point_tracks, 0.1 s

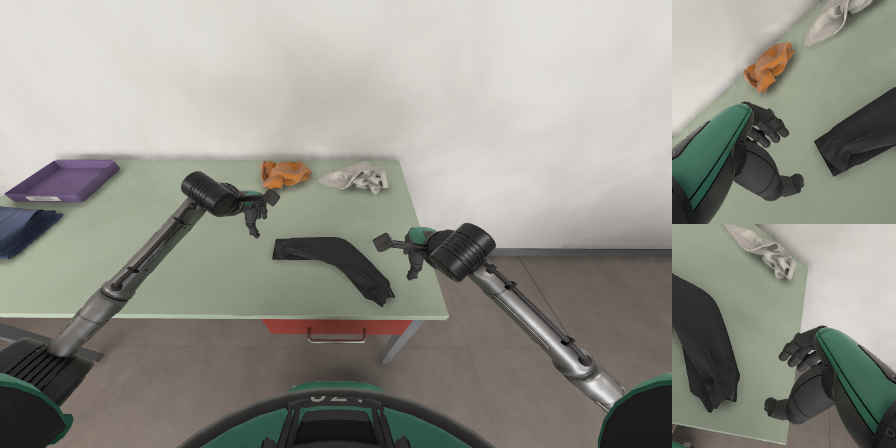R 171 89 518, 0 66 75, 17 -74 66, 52, tips 15 13 124, 21 80 125, 4 80 125, -12 80 122, -28 82 109. L -206 0 602, 0 67 74, 0 74 -67, 52, tips 15 -13 124, 21 -80 125, 4 -81 125, -13 -81 121, -28 -83 110. Base. Head 0 46. Camera 1389, 0 -66 -75
0: (424.7, 227.7, 0.428)
1: (409.7, 275.2, 0.494)
2: (408.3, 248.7, 0.542)
3: (0.015, 0.013, 0.124)
4: (0.021, 0.080, 0.125)
5: (0.004, 0.080, 0.125)
6: (-0.012, 0.080, 0.122)
7: (-0.028, 0.082, 0.109)
10: (245.1, 188.0, 0.514)
11: (255.0, 233.5, 0.578)
12: (261.2, 213.5, 0.627)
13: (0.015, -0.013, 0.124)
14: (0.021, -0.080, 0.125)
15: (0.004, -0.081, 0.125)
16: (-0.013, -0.081, 0.121)
17: (-0.028, -0.083, 0.110)
base: (0.000, 0.000, 0.000)
head: (-0.001, 0.799)

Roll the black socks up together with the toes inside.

0: (423.9, 228.5, 0.427)
1: (409.4, 276.9, 0.492)
2: (407.0, 247.9, 0.543)
3: (0.015, 0.010, 0.124)
4: (0.021, 0.083, 0.125)
5: (0.004, 0.083, 0.125)
6: (-0.012, 0.084, 0.122)
7: (-0.028, 0.085, 0.109)
10: (245.0, 187.9, 0.513)
11: (255.0, 233.5, 0.578)
12: (261.2, 213.5, 0.627)
13: (0.015, -0.012, 0.124)
16: (-0.013, -0.081, 0.122)
head: (0.000, 0.799)
